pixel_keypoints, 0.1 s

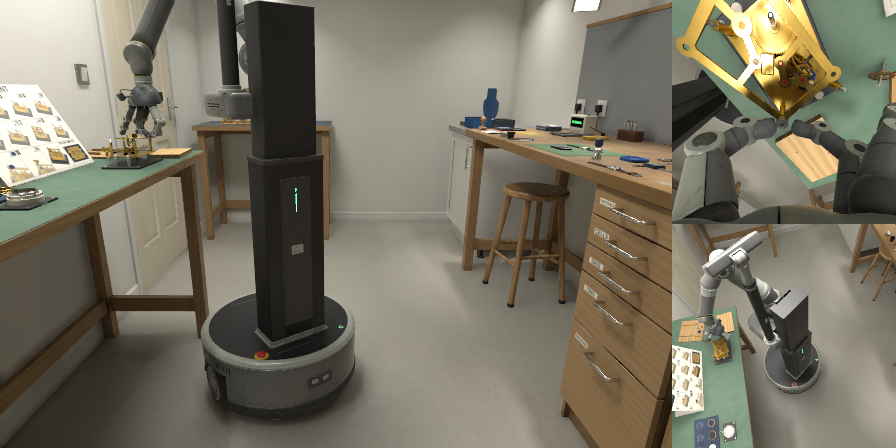R -662 -312 1548, 0 96 29, -82 -17 55, 17, tips 0 -21 158, 30 125 157, 0 20 160, -30 124 157. Base. Camera 1130, 0 -96 -30

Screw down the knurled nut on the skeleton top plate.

R309316498316369500312368496t500500500i500499500m500500500r500500500 B500500500
